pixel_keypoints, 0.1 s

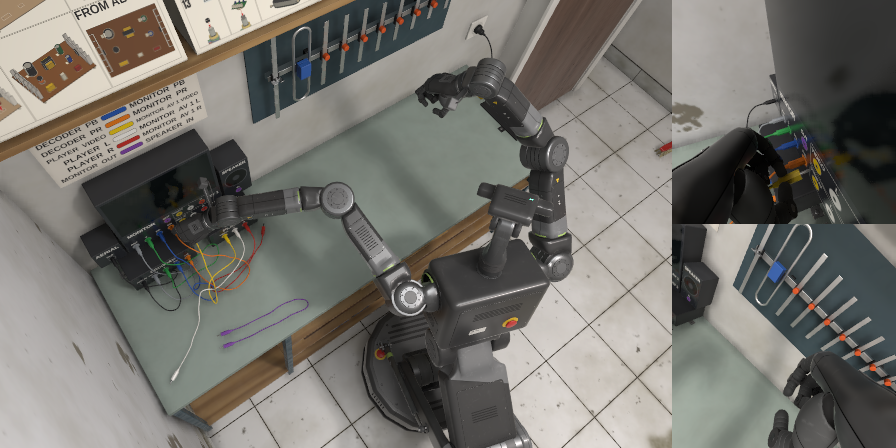R 255 -309 1375, -6 44 89, -71 -65 27, 8, tips 18 31 106, 18 64 108, 7 43 74, -10 40 66, -22 39 60. L -457 6 1557, -34 2 94, 81 -50 30, 0, tips 17 -35 106, 19 -56 108, 6 -45 63, -11 -43 56, -22 -42 51. Base. Camera 1604, 6 -44 -89

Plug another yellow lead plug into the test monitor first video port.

R604282500598334499588323500t500500500i500500500m500500500r500500500l500500500 L354500500353500499350503500t500491495i502508495m500500500r500500500l500500500 B500500500
